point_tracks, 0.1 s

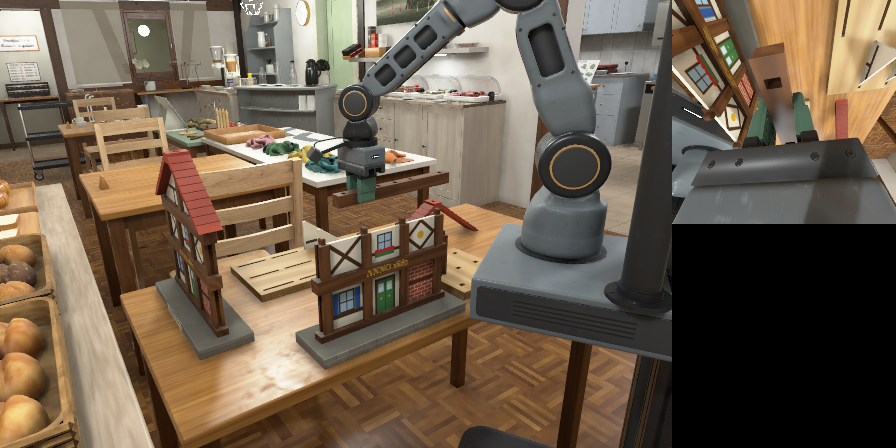R 53 -62 993, 3 94 34, -55 -26 79, 24. Base. Camera 521, -4 -94 -33
0: (359.3, 135.5, 0.953)
1: (366.6, 195.4, 0.976)
2: (354.2, 190.9, 1.011)
base: (0.000, 0.000, 0.000)

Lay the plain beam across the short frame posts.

0: (352.5, 133.0, 0.891)
1: (357.0, 195.7, 0.923)
2: (350.9, 193.5, 0.939)
